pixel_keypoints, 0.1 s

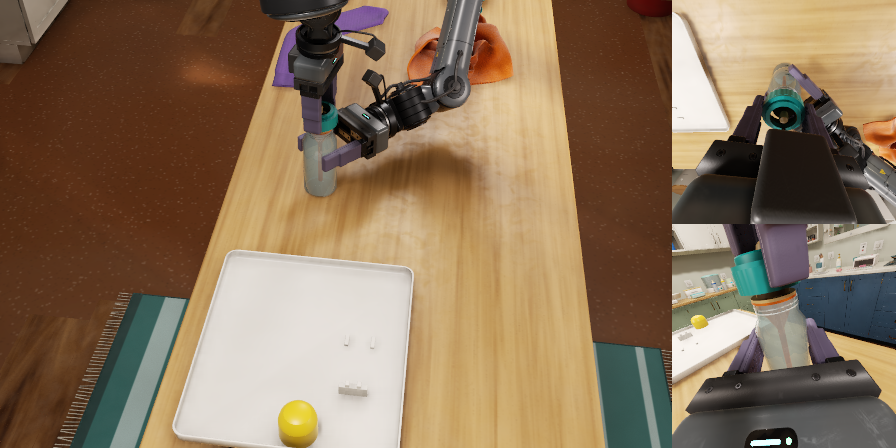R -33 -122 1358, -79 42 -44, -61 -56 56, 58. L -27 -179 1306, 0 71 70, 34 -66 67, 56. Camera 947, 0 -71 -70

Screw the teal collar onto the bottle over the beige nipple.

R534352500492408501467375499 L481240501490317500474354502
